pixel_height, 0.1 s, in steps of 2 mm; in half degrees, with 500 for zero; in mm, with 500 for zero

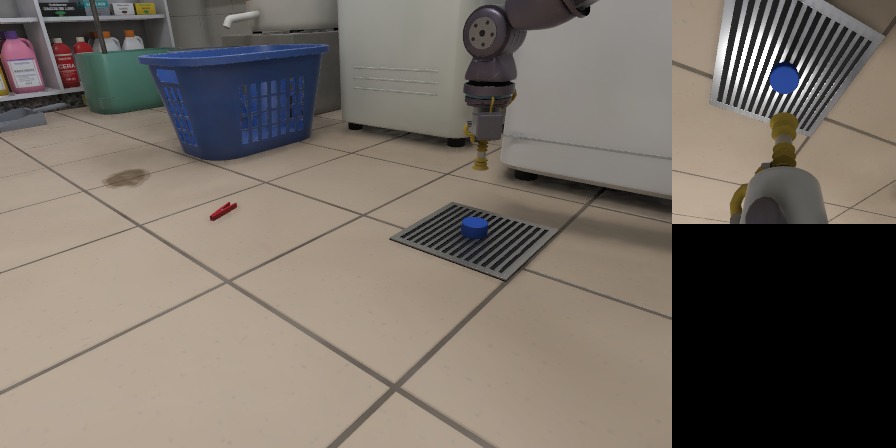R 215 215 642, 0 100 0, 99 0 -12, 40. Camera 333, -2 43 90, 100 4 0

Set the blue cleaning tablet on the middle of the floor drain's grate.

done
